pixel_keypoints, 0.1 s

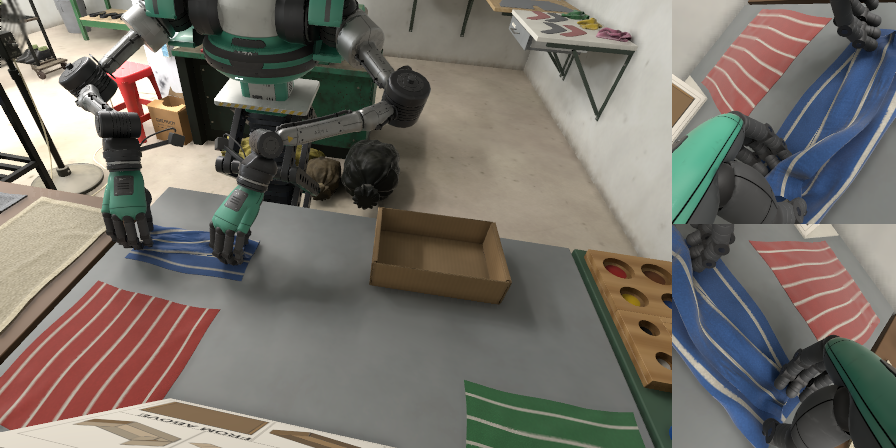R -393 21 776, -8 71 70, 21 69 -69, 30, tips 15 24 124, 21 70 125, 4 69 125, -12 70 122, -28 72 109. L -206 47 759, -4 75 66, 53 -55 64, 36, tips 15 -21 124, 21 -72 125, 4 -72 125, -13 -73 122, -28 -75 109. Base. Camera 1357, 5 -76 -65

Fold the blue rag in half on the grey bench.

R294447500314502497310524503t500503500i500498500m500498500r500498500l500497500 L390464500407523497390544503t500497500i500502500m500502500r500503500l500502500 B500500500
